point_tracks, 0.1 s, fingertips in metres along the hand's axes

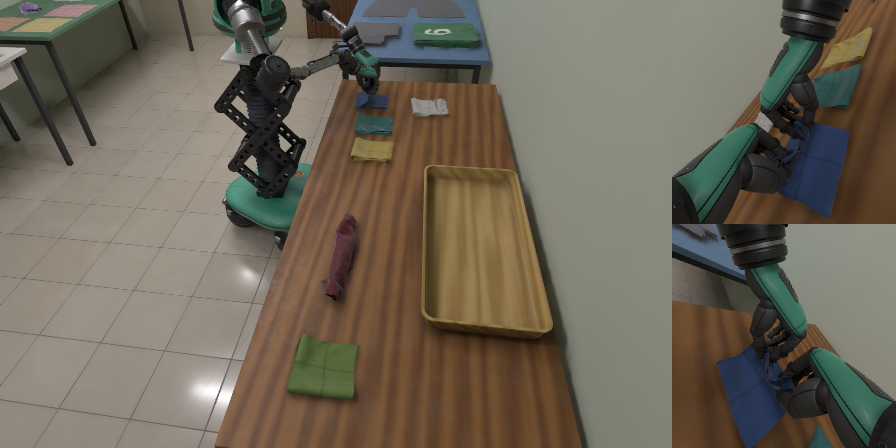R 132 -554 1883, 16 69 71, 84 -47 26, 0, tips 16 45 122, 22 56 126, 5 55 124, -12 50 122, -28 53 109. L 141 -599 1936, 13 81 57, -69 -34 64, 0, tips 16 -45 122, 21 -57 126, 3 -55 124, -12 -50 122, -28 -52 110. Base. Camera 1680, -3 -75 -66
0: (363.3, 62.8, 1.798)
1: (364.7, 90.8, 1.881)
2: (368.7, 88.9, 1.886)
3 thumb: (0.016, 0.045, 0.122)
4 index: (0.022, 0.056, 0.126)
5 middle: (0.005, 0.055, 0.124)
6 ring: (-0.012, 0.050, 0.122)
7 little: (-0.028, 0.053, 0.109)
10: (365.3, 54.1, 1.868)
11: (366.3, 82.5, 1.943)
12: (369.7, 83.2, 1.930)
13 thumb: (0.016, -0.045, 0.122)
14 index: (0.021, -0.057, 0.126)
15 middle: (0.003, -0.055, 0.124)
16 ring: (-0.012, -0.050, 0.122)
17 little: (-0.028, -0.052, 0.110)
base: (0.000, 0.000, 0.000)

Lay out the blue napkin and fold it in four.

0: (366.1, 66.0, 1.805)
1: (367.3, 93.9, 1.887)
2: (371.2, 92.0, 1.892)
3 thumb: (0.017, 0.059, 0.116)
4 index: (0.020, 0.042, 0.121)
5 middle: (0.005, 0.052, 0.122)
6 ring: (-0.012, 0.051, 0.122)
10: (368.1, 57.1, 1.875)
11: (368.9, 85.2, 1.951)
12: (372.3, 85.9, 1.938)
13 thumb: (0.018, -0.061, 0.115)
14 index: (0.020, -0.042, 0.120)
15 middle: (0.004, -0.051, 0.122)
